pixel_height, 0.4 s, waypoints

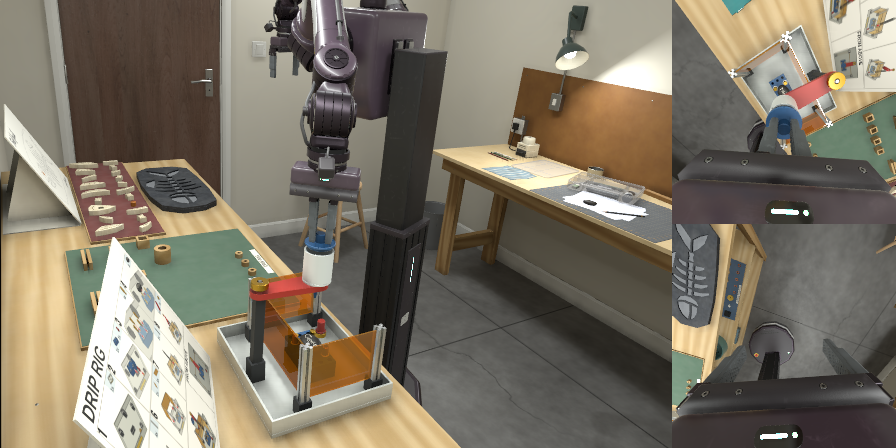R -162 262 1954, 0 100 0, 58 0 82, 110. L 4 377 841, -2 100 -2, -99 -1 11, 16. Base. Camera 655, 3 39 92, 100 -8 0

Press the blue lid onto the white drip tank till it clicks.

R283072393500500500500 L320239268500500500484 B500500500
